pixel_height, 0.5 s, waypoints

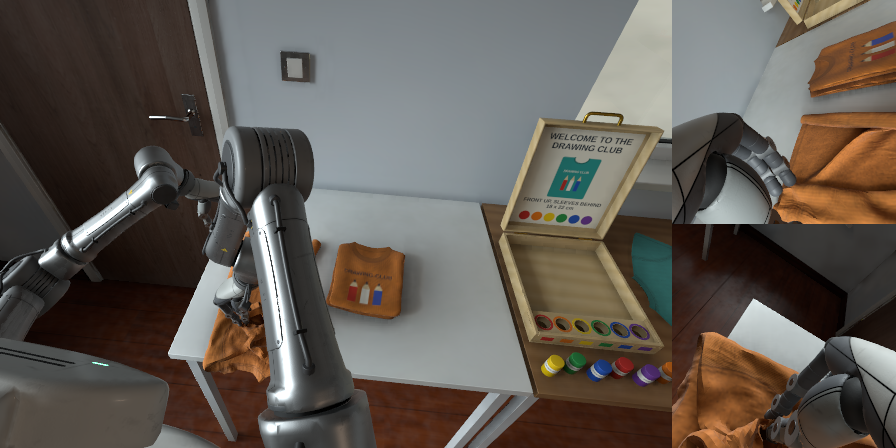R -199 817 497, 24 97 -5, -94 25 23, 0, tips 18 46 135, 26 58 137, 3 51 135, -11 50 131. L -278 699 713, 0 100 0, -87 0 -49, 32, tips 15 -26 134, 25 -75 136, 6 -75 135, -11 -75 132. Base. Camera 863, 3 70 72, 100 -4 0

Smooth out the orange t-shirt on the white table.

R242317046t504532484i495479491m502492495r500502501 L221222164500500500501t500501500i500500500m500500500r500501500 B500500500
